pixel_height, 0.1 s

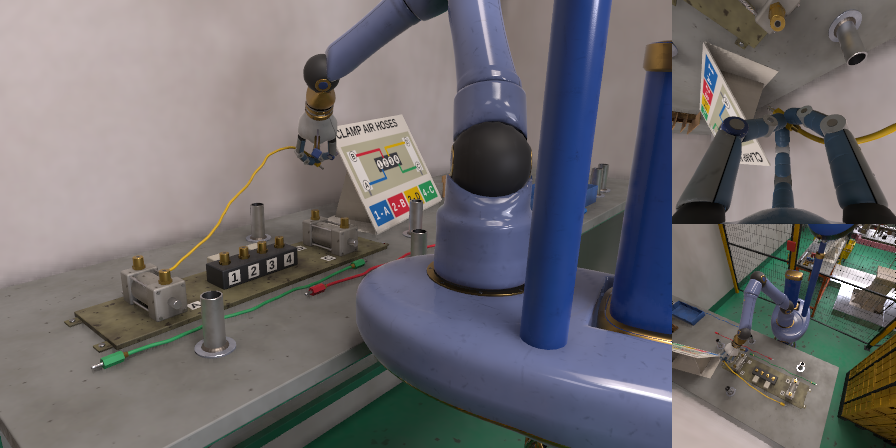R -50 217 1264, -9 77 63, -85 -39 36, 4, tips 0 -5 142, 11 3 144, -13 5 144. Base. Camera 428, 0 29 96, 100 1 0

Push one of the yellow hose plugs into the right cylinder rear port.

R316154222497511526496t500504497i486495491m514495492
